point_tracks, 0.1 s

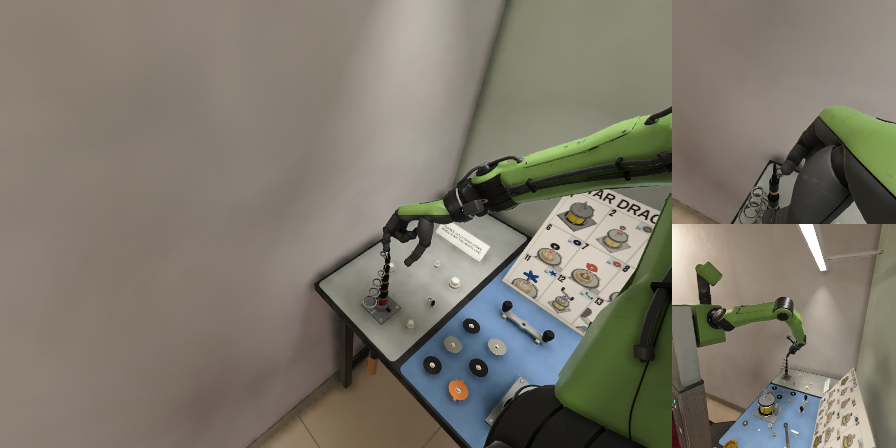R 125 58 661, -33 87 36, -72 -48 50, 23, tips 15 20 124, 15 73 125, 7 44 74, -10 40 66. Base. Head -27 44. Camera 710, -2 -71 -70
0: (422.1, 198.4, 0.618)
1: (405.9, 257.5, 0.650)
2: (388.4, 246.3, 0.672)
3: (0.015, 0.020, 0.124)
4: (0.015, 0.073, 0.125)
5: (0.007, 0.044, 0.074)
6: (-0.010, 0.040, 0.066)
base: (0.000, 0.000, 0.000)
head: (-0.479, 0.766)

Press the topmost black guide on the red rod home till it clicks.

0: (425.9, 197.4, 0.618)
1: (411.3, 257.1, 0.649)
2: (392.8, 246.6, 0.669)
3: (0.015, 0.021, 0.124)
6: (-0.010, 0.040, 0.065)
